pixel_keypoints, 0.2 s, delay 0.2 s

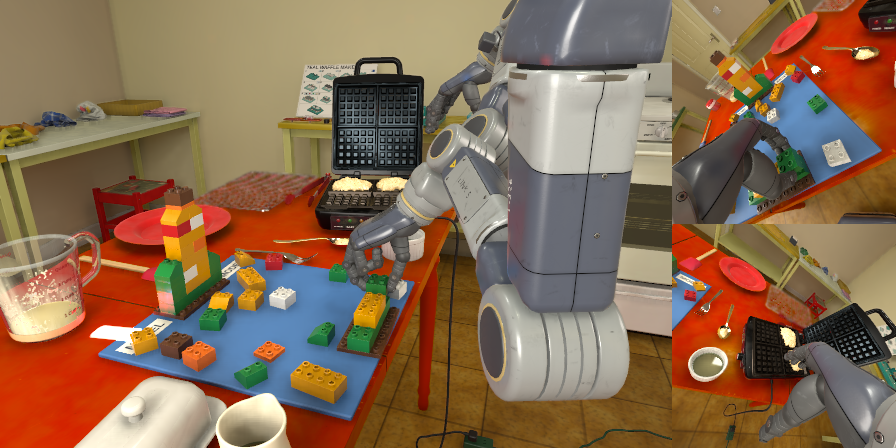R 247 -194 984, 3 93 35, -79 -20 59, 96, tips 15 -12 123, 21 106 124, 4 106 125, -13 107 122, -28 104 102. L 65 91 745, 2 94 35, 95 9 -31, 25, tips 15 -27 124, 24 -67 125, 8 -67 125, -10 -42 56, -22 -41 51. Base. Camera 414, -2 -93 -35

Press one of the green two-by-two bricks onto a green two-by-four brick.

Rt500500500 L541478500550589503532584497t505459481i497522492m497522491r500500500l501501501 B500500500
